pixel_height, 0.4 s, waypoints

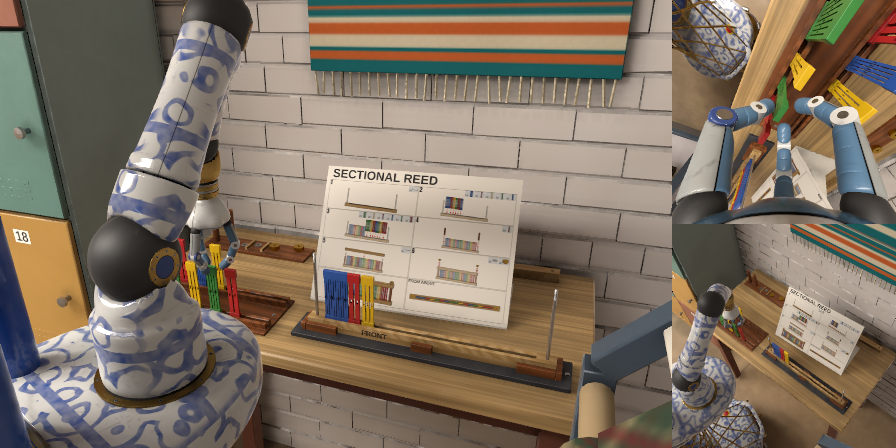R -271 535 1062, -2 100 0, 37 1 93, 28, tips 0 -21 147, 20 11 147, -20 11 146. Base. Camera 664, -1 39 92, 100 3 0

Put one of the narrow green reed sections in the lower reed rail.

R211266122500500500486t500508500i493497500m506496500
